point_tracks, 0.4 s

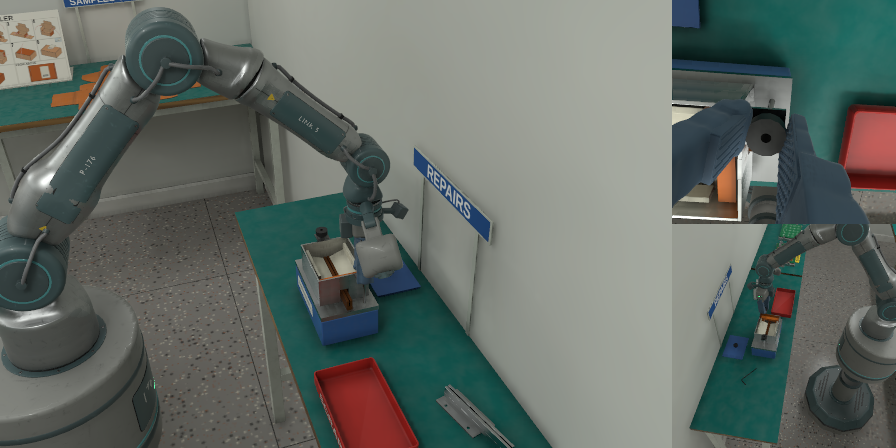R 56 101 1242, 3 85 52, 8 52 -85, 23. Base. Camera 898, -3 -85 -53
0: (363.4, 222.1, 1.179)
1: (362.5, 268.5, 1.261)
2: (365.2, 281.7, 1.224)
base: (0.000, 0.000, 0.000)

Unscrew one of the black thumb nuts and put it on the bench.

0: (359.4, 222.3, 1.178)
1: (365.2, 267.6, 1.262)
2: (354.3, 282.9, 1.221)
